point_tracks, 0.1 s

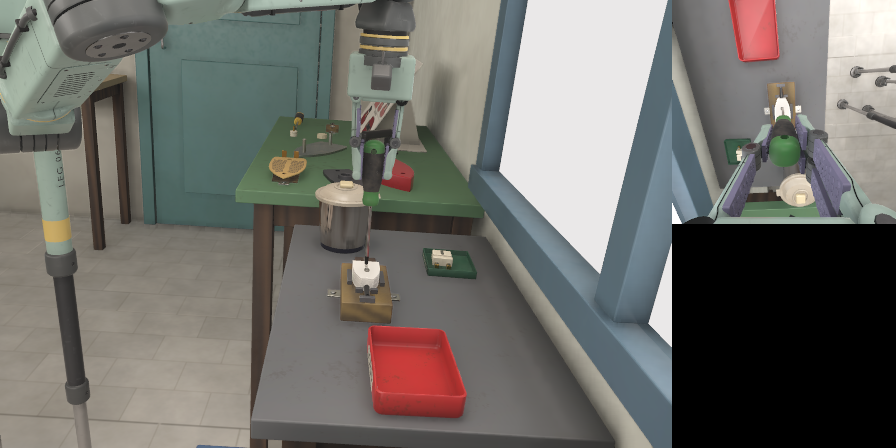R 52 -83 804, -6 93 35, -99 -9 5, 28. Base. Camera 1123, 6 -94 -35
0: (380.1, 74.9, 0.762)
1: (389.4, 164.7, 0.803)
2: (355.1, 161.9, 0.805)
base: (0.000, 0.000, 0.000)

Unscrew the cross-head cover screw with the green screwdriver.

0: (380.9, 77.6, 0.769)
1: (387.0, 166.1, 0.810)
2: (359.6, 163.9, 0.812)
